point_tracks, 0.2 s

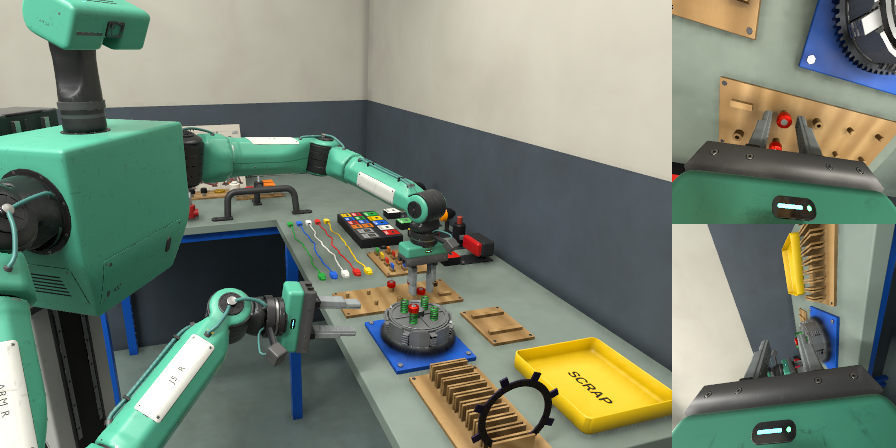R 25 162 875, 95 7 30, -15 95 28, 40. L 207 156 1233, 0 94 33, -94 12 -33, 36. Base. Camera 585, 0 -95 -33
0: (281.2, 315.8, 0.839)
1: (352.3, 300.7, 0.867)
2: (346.6, 332.0, 0.884)
10: (422.9, 241.2, 1.193)
11: (409.9, 289.1, 1.223)
12: (430.1, 285.4, 1.242)
base: (0.000, 0.000, 0.000)

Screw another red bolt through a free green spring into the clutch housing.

0: (281.2, 315.9, 0.840)
1: (352.3, 300.7, 0.867)
2: (346.7, 332.0, 0.884)
10: (422.5, 241.1, 1.194)
11: (413.8, 288.3, 1.227)
12: (426.4, 286.0, 1.238)
